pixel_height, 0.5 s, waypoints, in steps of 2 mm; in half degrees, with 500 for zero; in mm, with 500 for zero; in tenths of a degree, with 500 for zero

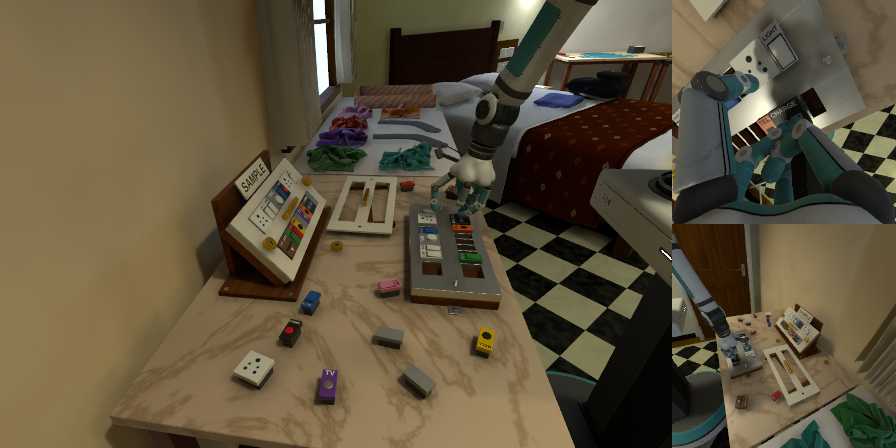R 291 435 780, -20 98 3, 97 20 -14, 41, tips 0 -57 146, -20 7 90, 8 12 146, -8 10 146, 14 4 116. Base. Camera 1294, -2 51 86, 100 5 0

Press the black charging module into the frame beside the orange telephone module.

R459210429500500500502t500498501i501499502m500500500r500501500l503501496 B500500500
